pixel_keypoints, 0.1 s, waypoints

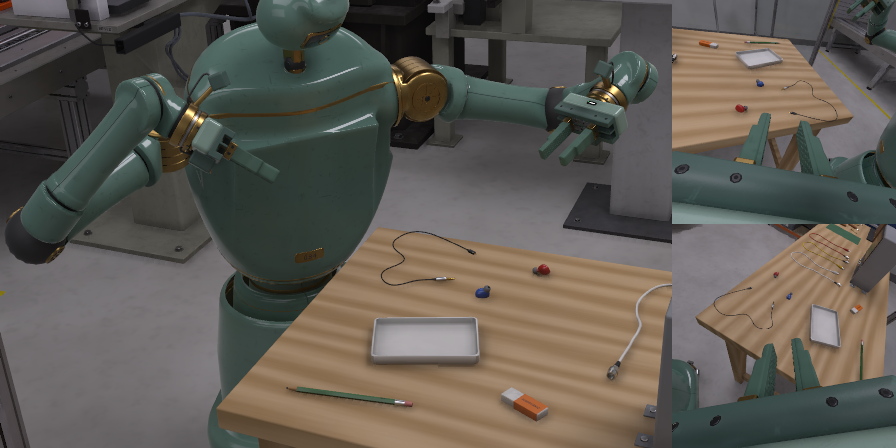R -100 -75 1510, 86 49 14, 15 2 -99, 19. L 363 -116 1665, -68 65 -33, -64 -31 71, 32. Camera 813, -7 -89 -45

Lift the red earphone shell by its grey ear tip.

R383377484450443485457433486 L768341483708397487732410485
